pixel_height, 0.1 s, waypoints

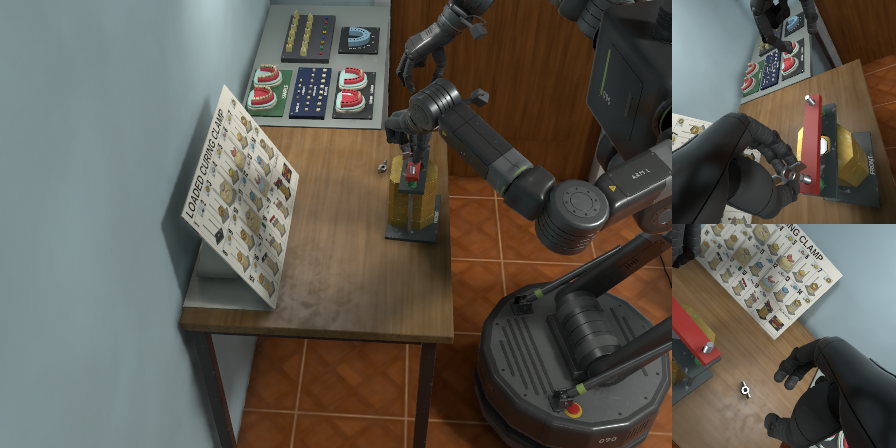R 166 966 1421, 0 100 -1, -99 0 -15, 34, tips 15 22 124, 24 72 125, 6 71 125, -10 41 66, -22 39 59. L 129 978 1192, 0 100 0, 35 0 -94, 12, tips 15 -32 124, 24 -59 126, 6 -60 125, -10 -43 56, -22 -42 51. Base. Camera 1219, -2 70 71, 100 3 0

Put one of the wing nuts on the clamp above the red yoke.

R421083252500500500499t500501500i500500500m500500500r500500500l501500499 L412156231500500500488t501488496i498508498m500505498r500501501l501501501 B501500500
